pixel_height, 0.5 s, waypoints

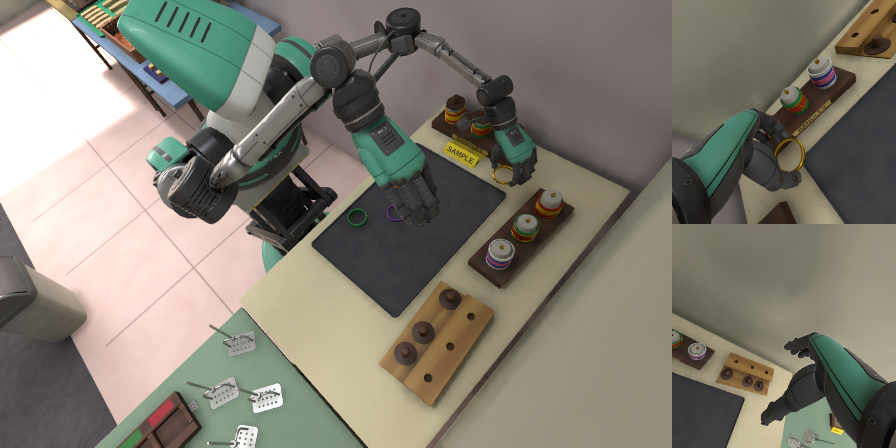R 11 513 355, 0 100 0, 62 0 -79, 96, tips 15 -12 123, 21 106 124, 4 106 125, -13 107 122, -28 104 102. L 276 874 617, -2 100 -1, -50 0 87, 54, tips 15 -8 124, 21 -77 126, 4 -78 126, -12 -71 122, -28 -73 110. Base. Camera 985, -17 85 50, 98 20 0

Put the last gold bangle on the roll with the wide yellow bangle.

R405188472500500500500 L551183138500500499496t500497500i500501500m500500500r500500500l500500500 B500500500
